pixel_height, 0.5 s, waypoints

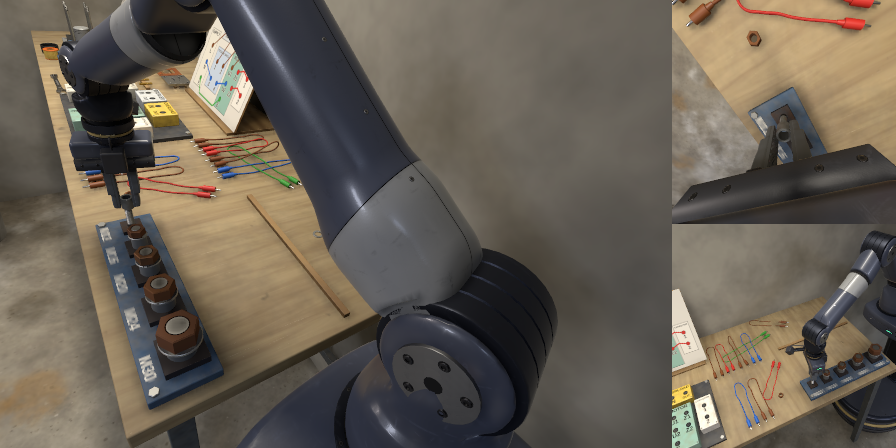R -316 402 545, -1 100 1, 92 0 38, 19. Base. Camera 483, 9 59 80, 99 -15 0

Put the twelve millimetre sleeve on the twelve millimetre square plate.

R126203071500500500481 B500500500
